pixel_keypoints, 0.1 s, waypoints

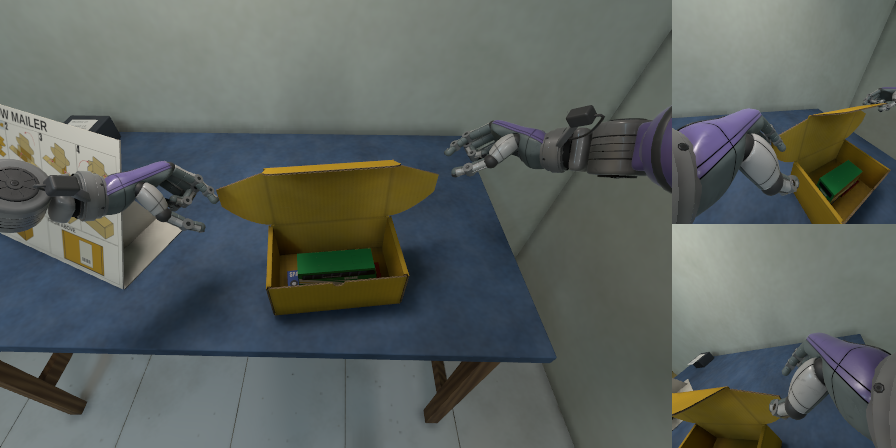R 211 -112 580, -82 37 44, 3 -74 67, 26, tips 15 19 124, 15 76 126, 6 43 74, -10 40 66. L -213 -21 531, 69 50 52, -15 80 -58, 26, tips 15 -18 124, 15 -76 126, 6 -44 74, -10 -40 66. Base. Head 0 48. Camera 590, 0 -67 -74

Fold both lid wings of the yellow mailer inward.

R690353497621415503616393497t500500500i500500500m500500500r500500500 L281399517362463515365431524t500500500i500500500m500500500r500500499 B500500500 E503499
